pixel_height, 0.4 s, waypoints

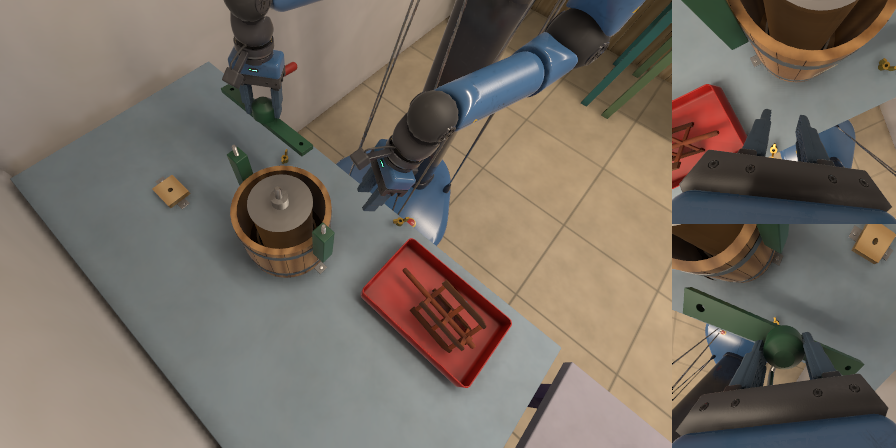R -130 540 520, -3 100 -9, -99 -1 14, 51. L 96 586 332, -31 94 -10, -19 4 98, 36. Base. Camera 739, 4 91 42, 100 -5 0

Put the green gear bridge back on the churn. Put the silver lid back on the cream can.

R273124280504500499490 L403211066512497465497 B500500500
